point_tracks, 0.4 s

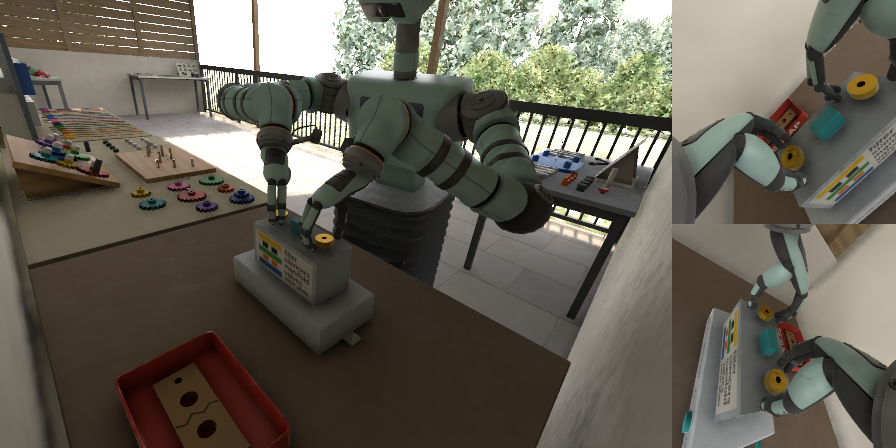R -104 -21 583, -7 90 42, 5 43 -90, 45, tips 12 10 105, 20 68 105, 6 68 105. L -18 22 508, -9 89 44, 73 -24 64, 44, tips 12 -11 104, 20 -68 105, 5 -68 105. Base. Camera 1185, 7 -89 -44
0: (277.6, 145.5, 0.532)
1: (280.0, 204.8, 0.612)
2: (276.1, 218.7, 0.554)
3: (0.012, 0.010, 0.105)
4: (0.020, 0.068, 0.105)
5: (0.006, 0.068, 0.105)
10: (330.1, 163.7, 0.455)
11: (338.2, 231.7, 0.528)
12: (307.9, 242.6, 0.487)
13: (0.012, -0.011, 0.104)
14: (0.020, -0.068, 0.105)
15: (0.005, -0.068, 0.105)
base: (0.000, 0.000, 0.000)

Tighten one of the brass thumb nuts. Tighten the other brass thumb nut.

0: (282.5, 149.6, 0.515)
1: (284.1, 210.5, 0.592)
2: (281.1, 223.6, 0.543)
3: (0.013, 0.011, 0.105)
5: (0.005, 0.067, 0.105)
10: (322.4, 168.0, 0.438)
11: (331.0, 238.5, 0.508)
12: (303.7, 248.9, 0.473)
15: (0.005, -0.067, 0.105)
